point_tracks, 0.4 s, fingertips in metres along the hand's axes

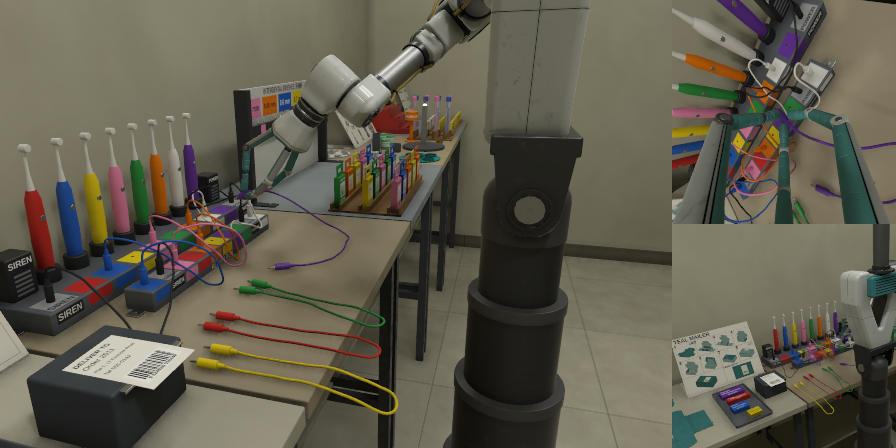R -181 -67 1091, -60 68 43, 74 67 -2, 10, tips 0 -12 198, 10 6 199, -9 6 198. Base. Camera 391, -1 -95 -31
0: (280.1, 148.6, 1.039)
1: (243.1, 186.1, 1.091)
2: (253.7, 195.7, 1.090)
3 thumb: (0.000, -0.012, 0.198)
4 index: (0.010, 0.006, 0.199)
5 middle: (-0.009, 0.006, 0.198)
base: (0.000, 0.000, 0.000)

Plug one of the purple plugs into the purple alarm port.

0: (253.6, 126.8, 1.020)
1: (234.4, 179.7, 1.069)
2: (242.9, 183.5, 1.066)
3 thumb: (0.000, -0.002, 0.195)
4 index: (-0.003, -0.002, 0.193)
5 middle: (0.004, -0.003, 0.193)
